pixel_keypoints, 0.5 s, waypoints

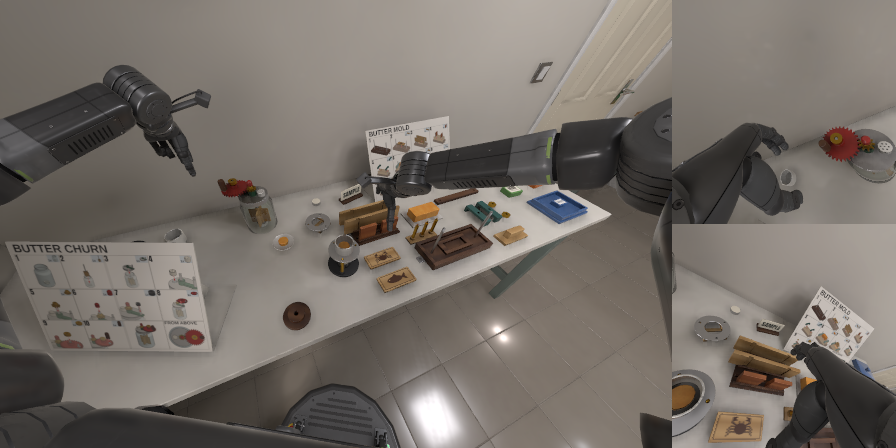R 142 -40 664, 0 69 72, -3 -72 69, 96, tips 15 -31 112, 21 125 112, 4 125 113, -13 126 109, -29 119 91. L -397 -160 604, 0 69 72, 57 59 -57, 60, tips 15 -9 124, 23 -84 126, 6 -84 125, -10 -40 66, -22 -39 59. Base. Head 7 46. Camera 652, 0 -69 -72

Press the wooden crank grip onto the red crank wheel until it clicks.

done
